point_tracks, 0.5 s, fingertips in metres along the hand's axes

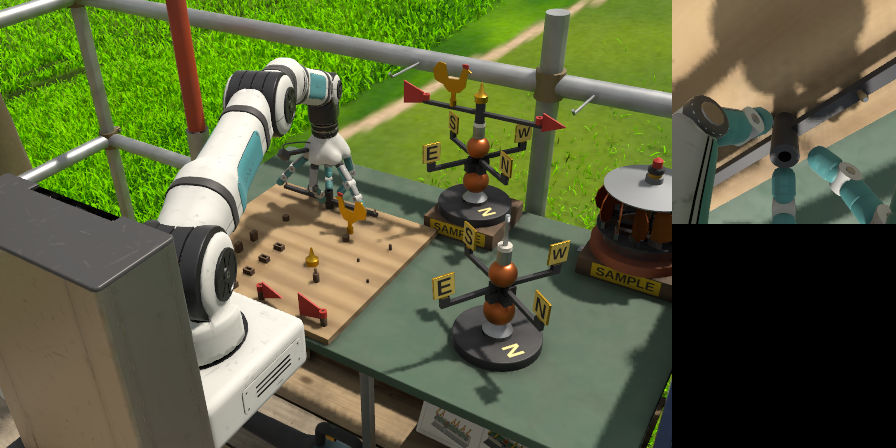R -16 -74 1674, 5 84 54, 57 -47 67, 36, tips 0 -26 147, 112 -37 129, 15 21 146, -16 21 147, -112 -36 129. Base. Camera 901, -5 -84 -54
0: (325.0, 144.0, 1.609)
1: (321.0, 196.3, 1.655)
2: (335.2, 185.6, 1.693)
3 thumb: (0.000, -0.026, 0.147)
4 index: (0.112, -0.037, 0.129)
5 middle: (0.015, 0.021, 0.146)
6 ring: (-0.016, 0.021, 0.147)
7 little: (-0.112, -0.036, 0.129)
base: (0.000, 0.000, 0.000)

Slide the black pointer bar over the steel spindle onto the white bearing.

0: (324.9, 144.3, 1.610)
1: (322.3, 195.6, 1.660)
2: (333.8, 186.8, 1.690)
3 thumb: (0.000, -0.020, 0.147)
5 middle: (0.012, 0.017, 0.146)
6 ring: (-0.013, 0.017, 0.147)
7 little: (-0.112, -0.037, 0.129)
